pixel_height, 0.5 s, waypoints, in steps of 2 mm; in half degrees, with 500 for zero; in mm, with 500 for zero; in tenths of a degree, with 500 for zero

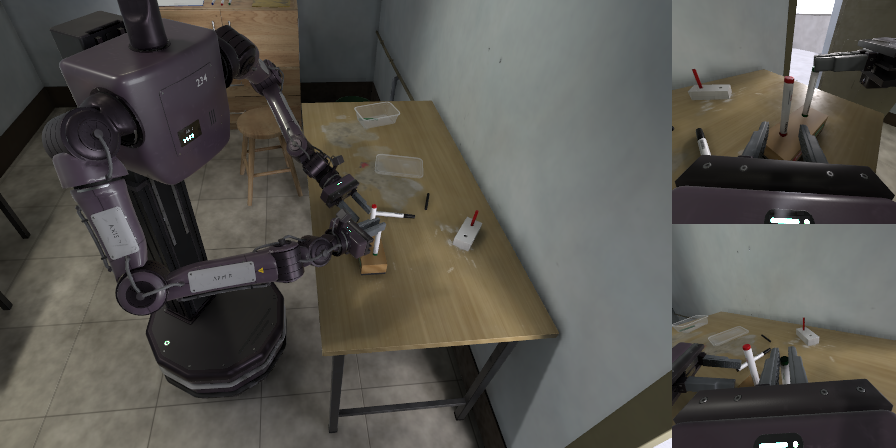R 133 732 735, 77 18 61, 62 -1 -79, 12. L 100 802 849, 66 30 -68, -72 0 -70, 42. Base. Camera 1614, 2 71 71, 100 -3 0

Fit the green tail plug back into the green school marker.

R376228432500500502488 L360213406500500501501 B499500500
